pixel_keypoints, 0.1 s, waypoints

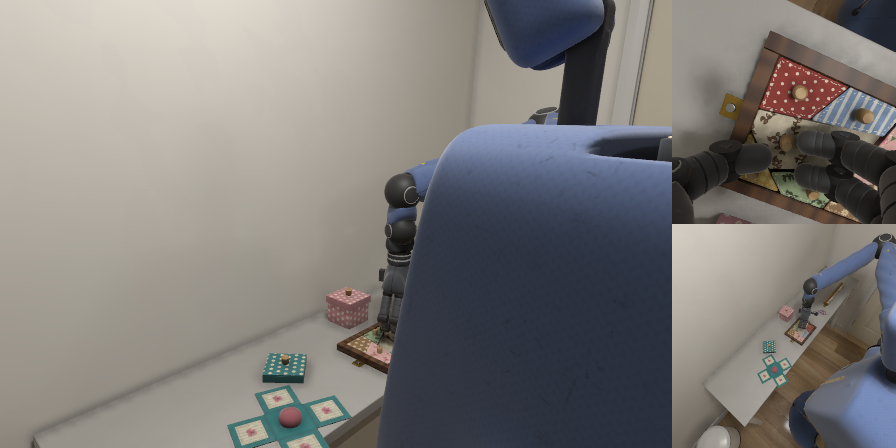R 156 269 1180, -2 97 25, -40 22 -89, 19, tips 0 -21 159, 15 20 160, -15 20 160. Base. Camera 578, 2 -97 -24

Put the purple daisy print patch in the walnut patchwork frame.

R571571517570630513567638520t500500500i500500500m500500500 B500500500
